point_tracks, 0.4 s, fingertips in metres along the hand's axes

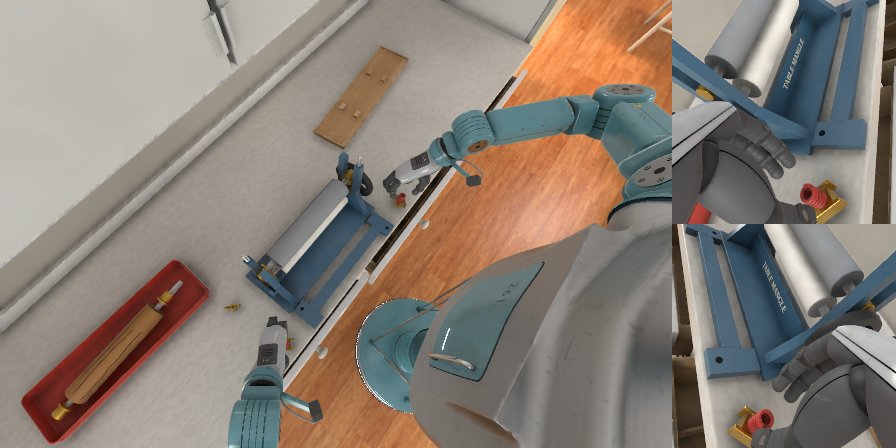R 177 -82 806, 1 42 91, -100 8 -2, 38, tips 15 20 124, 21 73 125, 4 73 125. L -115 259 670, -1 35 94, 12 93 -34, 38, tips 15 -21 125, 21 -73 126, 4 -73 125. Base. Camera 801, 1 -35 -93
0: (413.9, 163.5, 0.697)
1: (415.0, 190.4, 0.807)
2: (392.6, 192.1, 0.805)
3 thumb: (0.015, 0.020, 0.124)
4 index: (0.021, 0.073, 0.125)
5 middle: (0.004, 0.073, 0.125)
10: (271.2, 345.3, 0.557)
11: (282.1, 358.8, 0.660)
12: (280.4, 330.1, 0.680)
13 thumb: (0.015, -0.021, 0.125)
14 index: (0.021, -0.073, 0.126)
15 middle: (0.004, -0.073, 0.125)
base: (0.000, 0.000, 0.000)

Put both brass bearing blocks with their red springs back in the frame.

0: (414.2, 168.8, 0.702)
1: (413.9, 191.3, 0.816)
2: (392.0, 194.1, 0.812)
3 thumb: (0.015, 0.019, 0.124)
4 index: (0.021, 0.073, 0.126)
5 middle: (0.004, 0.073, 0.124)
10: (272.6, 345.0, 0.569)
11: (283.0, 358.7, 0.671)
12: (281.9, 330.4, 0.692)
13 thumb: (0.015, -0.021, 0.124)
14 index: (0.021, -0.074, 0.125)
15 middle: (0.004, -0.073, 0.126)
